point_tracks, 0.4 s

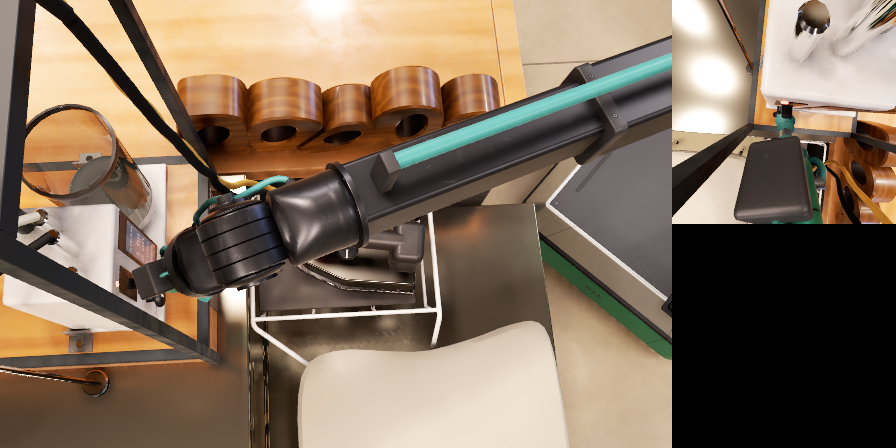R -205 66 740, -64 25 73, -34 -94 3, 40. Camera 951, -1 -28 -96
0: (201.1, 260.1, 0.652)
1: (156.1, 309.1, 0.739)
2: (137.8, 257.4, 0.740)

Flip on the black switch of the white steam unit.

0: (217.0, 257.2, 0.652)
1: (170.0, 306.6, 0.739)
2: (151.7, 254.8, 0.740)
